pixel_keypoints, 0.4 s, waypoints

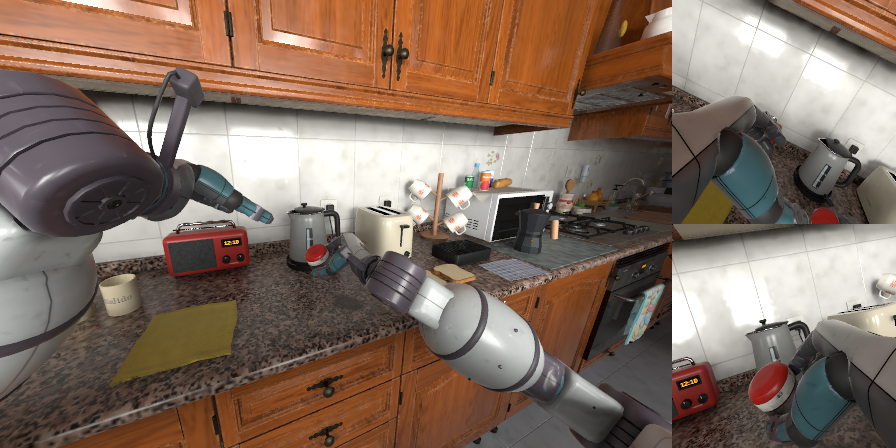R -37 99 602, -71 39 58, 26 -62 74, 35, tips 21 21 153, 21 96 154, 8 56 79. L -168 -31 409, 47 31 83, 78 30 -55, 91, tips 21 -2 153, 30 -114 154, 6 -114 154. Camera 387, 0 -97 -26

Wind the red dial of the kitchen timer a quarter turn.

R499522457465562461467543442t503531493i504469493m500500500 L355447628427515569395496578t500501500i500500499m500500500
